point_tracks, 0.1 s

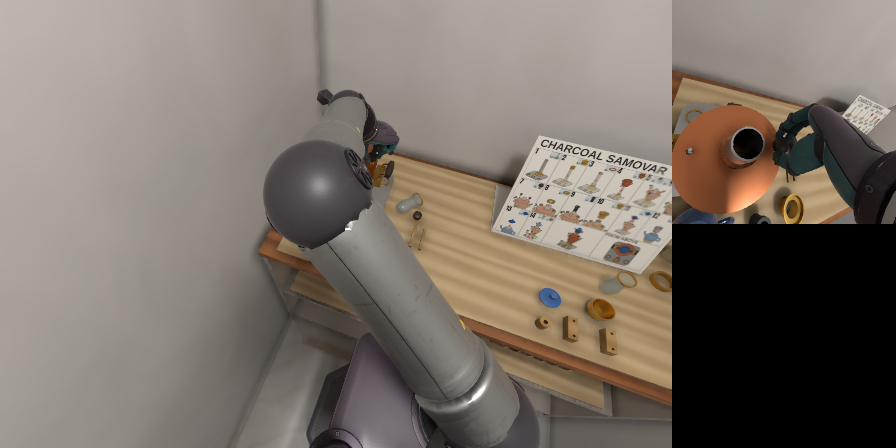R 94 -178 806, -1 52 86, 75 -56 35, 19, tips 15 30 124, 24 64 125, 6 64 125, -10 40 58, -21 41 53. Base. Camera 856, 0 -51 -86
0: (377.2, 117.3, 0.703)
1: (365.9, 158.3, 0.799)
2: (376.5, 151.0, 0.813)
3: (0.015, 0.030, 0.124)
4: (0.024, 0.064, 0.125)
5: (0.006, 0.064, 0.125)
6: (-0.010, 0.040, 0.058)
7: (-0.021, 0.041, 0.053)
base: (0.000, 0.000, 0.000)

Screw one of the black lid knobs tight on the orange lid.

0: (376.5, 117.0, 0.702)
1: (366.5, 155.2, 0.803)
2: (375.5, 153.5, 0.806)
3: (0.017, 0.049, 0.117)
4: (0.023, 0.055, 0.122)
5: (0.005, 0.054, 0.121)
7: (-0.021, 0.041, 0.052)
